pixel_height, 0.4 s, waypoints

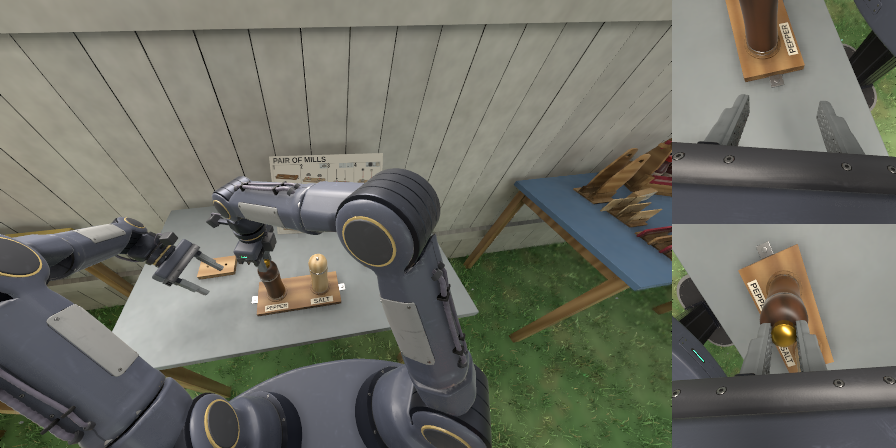R -190 509 331, 0 100 0, 13 0 99, 23. L -351 570 317, 70 70 -12, -17 0 -98, 67. Base. Camera 697, 0 73 68, 100 0 0

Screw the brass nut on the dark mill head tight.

R264262188501512500511 L210278127500500500500 B500500500
